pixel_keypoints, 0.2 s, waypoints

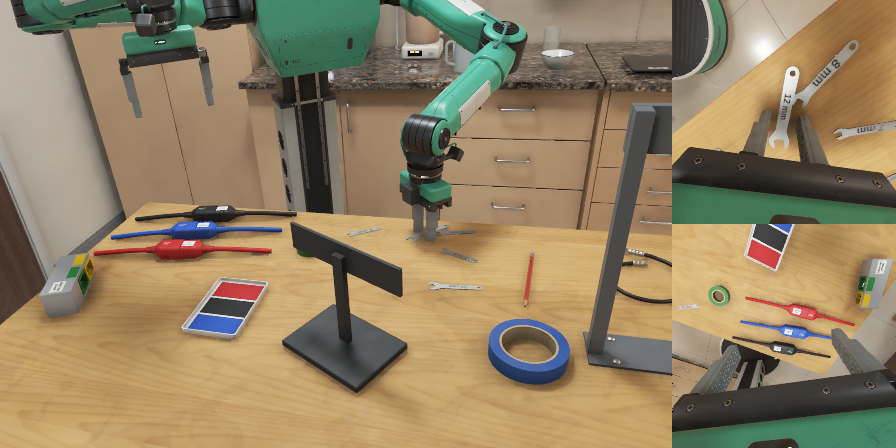R -278 -207 933, 8 87 49, -94 23 -25, 110. L 183 13 1122, 7 86 50, 48 41 -78, 32. Camera 1458, -8 -87 -49

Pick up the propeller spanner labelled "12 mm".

R322211500 L587431500589512511583505489
